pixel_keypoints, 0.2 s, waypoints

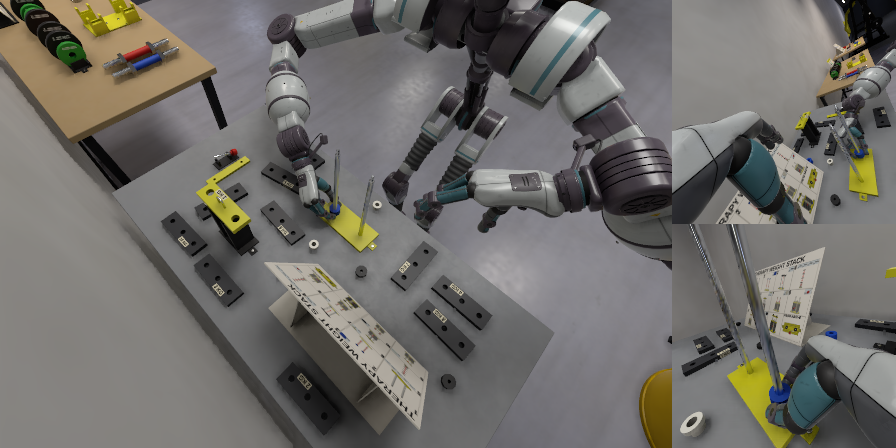R -11 -43 1010, 60 56 57, -25 81 -54, 17, tips 31 29 153, 24 77 153, 9 56 79. L 227 -14 588, -33 44 84, 94 26 24, 119, tips 21 14 152, 30 -130 154, 6 -130 154. Base. Camera 881, 3 -50 -87

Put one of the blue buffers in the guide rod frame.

R474451517497480513496488521t492513498i500493498m500500500 L665439499645503499584475499 B500500500
